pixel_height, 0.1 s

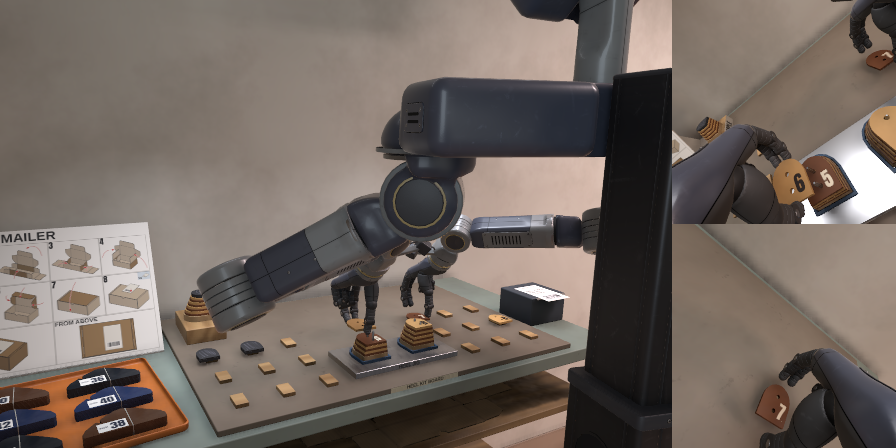R 208 441 1282, 0 100 1, -46 -1 89, 66, tips 15 6 125, 23 87 125, 7 87 126, -10 40 66, -21 39 59. L 52 392 1042, -1 100 2, 47 2 -88, 48, tips 15 -14 124, 24 -78 125, 6 -77 125, -10 -43 56, -22 -42 51. Base. Camera 497, 0 18 98, 100 -1 0

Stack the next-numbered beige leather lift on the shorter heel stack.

R416306050501500501501t500500500m500501500r500500500l500500500 L358321104500500500485t501477496i499512498m500510497r500500500l501500500 B500500500
